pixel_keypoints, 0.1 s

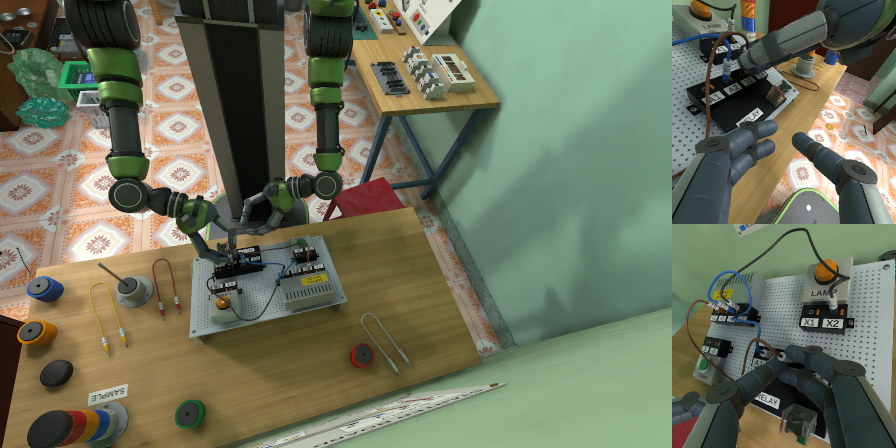R -252 72 738, 57 78 25, -77 61 -18, 0, tips 0 -6 145, 12 10 146, -12 0 143. L -228 5 823, -72 70 2, -68 -71 19, 15, tips 0 17 145, 12 -15 146, -12 -16 147. Base. Camera 801, 13 -50 -86

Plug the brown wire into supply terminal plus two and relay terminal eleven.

R360488506398543507391551507t500526483i500472484m500484490 L445454500408493501418510499t500500500i500500500m500500499 B500500500
